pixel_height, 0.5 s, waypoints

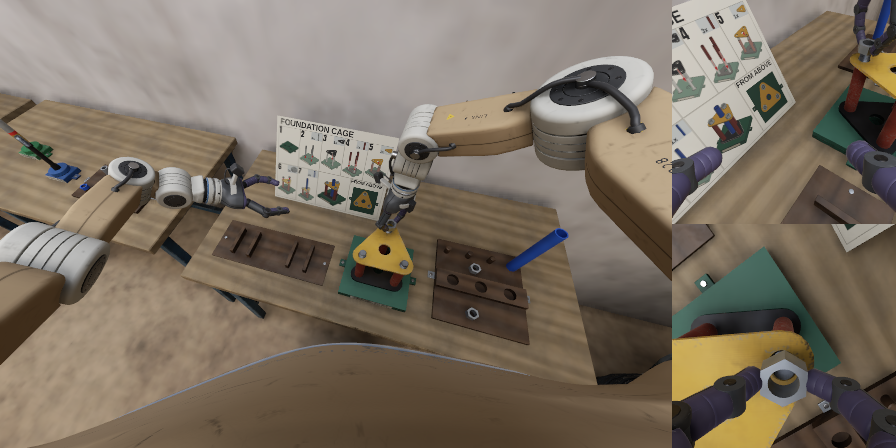R 154 585 376, 0 100 1, 80 0 60, 25, tips 0 -21 146, 0 20 146. L -152 522 423, 81 50 32, 37 0 -93, 83, tips 0 50 146, 0 -50 146. Base. Head -5 57. Camera 774, 0 84 54, 100 0 0

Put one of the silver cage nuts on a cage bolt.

R390225180500500500485t500511496i500482493 L278195252500500500499t500500500i500500500 B500500500 E500499
